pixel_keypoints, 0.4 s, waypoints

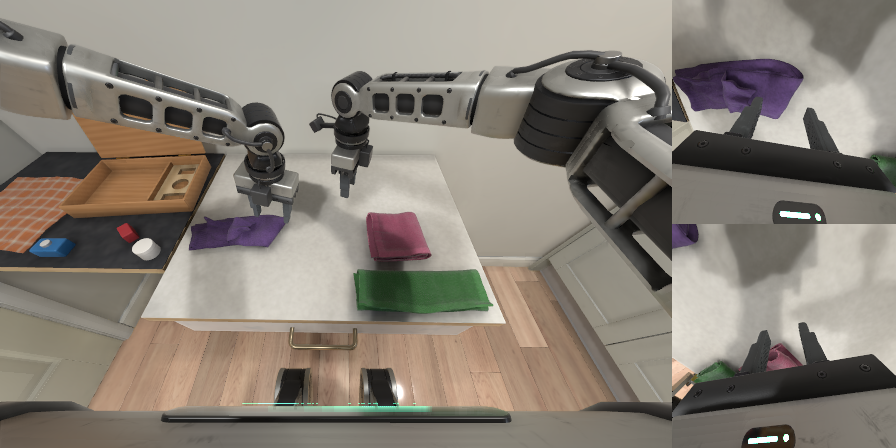R 30 -94 552, -1 62 79, 34 -74 58, 40. L -146 -24 514, -14 59 80, 97 22 1, 58. Base. Head 0 52. Camera 572, 0 -62 -79

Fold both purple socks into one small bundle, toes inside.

R514376500 L438449611457504590427494591 B500500500 E500500
